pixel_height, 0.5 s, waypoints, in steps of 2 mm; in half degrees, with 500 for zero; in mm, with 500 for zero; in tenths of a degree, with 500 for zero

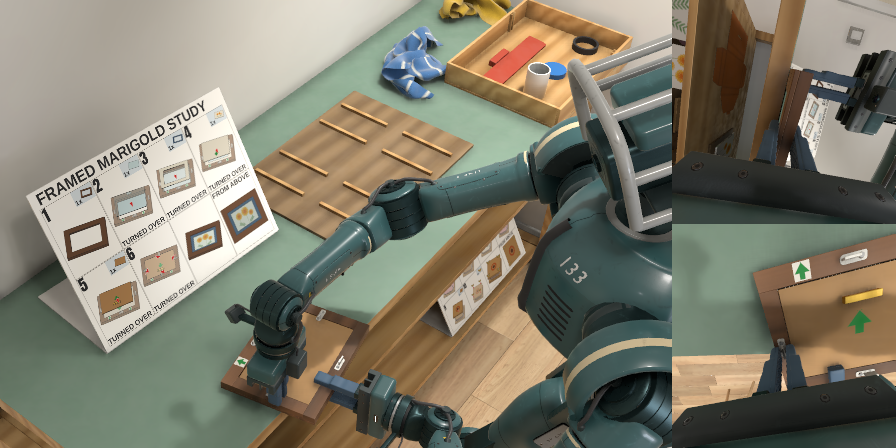R -44 1242 953, 1 100 0, 42 -1 91, 8. L 28 1263 991, -90 1 43, -1 -100 0, 16. Base. Camera 2073, 3 67 74, 100 -4 0

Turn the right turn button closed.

R277388415499423500492 L322383405500500499484 B500500500
